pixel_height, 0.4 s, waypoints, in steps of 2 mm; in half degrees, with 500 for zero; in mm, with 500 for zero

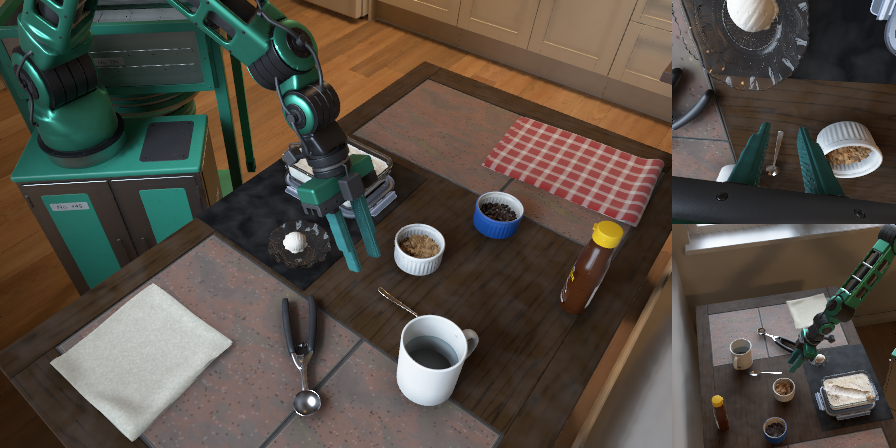R 49 696 613, 31 89 -33, 72 0 70, 37. Camera 1506, 0 71 71, 100 0 0

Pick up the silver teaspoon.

R365258405
